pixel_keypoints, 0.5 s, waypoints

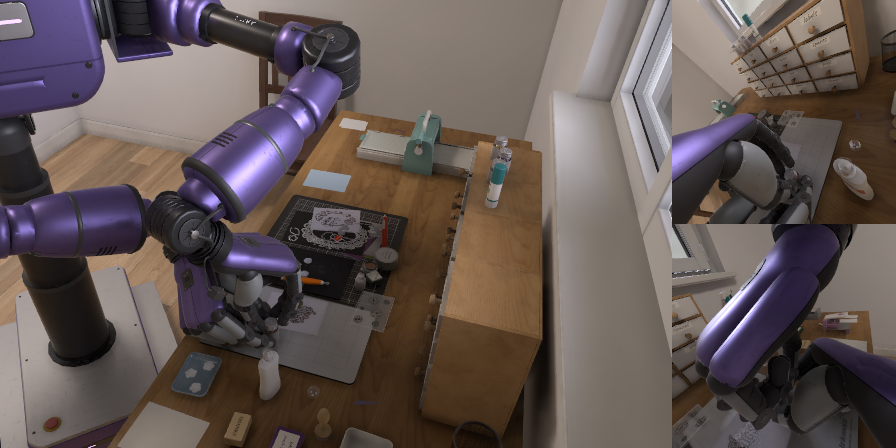R -149 233 1166, 71 57 42, -6 64 -77, 12, tips 26 55 218, 27 106 220, 12 79 109, -18 75 98, -39 74 88. L -141 199 1144, -3 80 60, -80 34 -50, 24, tips 26 -56 218, 41 -106 220, 11 -106 219, -17 -70 116, -38 -68 104. Camera 1684, 4 -79 -61

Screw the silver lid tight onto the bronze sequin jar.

R387616500432654497431664504t503532490i506468488m500500500r499501499l501500500 L431578499426645502441633500t500501500i500502500m500511501r500500500l500500500
